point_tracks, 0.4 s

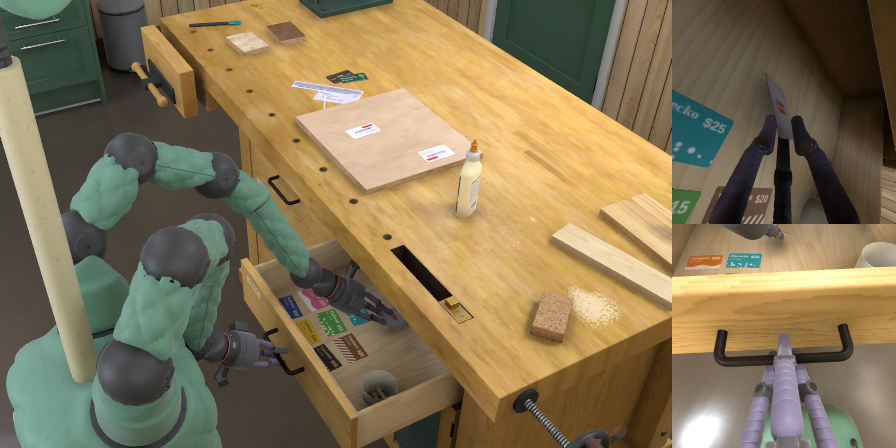R -132 309 1837, 71 23 67, 67 7 -74, 18. L 119 228 1962, 78 46 42, 62 -64 -45, 20. Camera 2038, 1 -78 -62
0: (237.5, 348.9, 1.758)
1: (273.4, 353.6, 1.851)
2: (283.3, 356.7, 1.823)
10: (345.3, 293.8, 1.911)
11: (387.8, 309.6, 1.953)
12: (377.3, 319.0, 1.971)

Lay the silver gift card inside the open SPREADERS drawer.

0: (235.6, 349.5, 1.756)
1: (273.6, 354.8, 1.844)
2: (278.9, 356.5, 1.829)
10: (336.8, 298.8, 1.919)
11: (377.4, 316.5, 1.965)
12: (366.3, 325.3, 1.981)
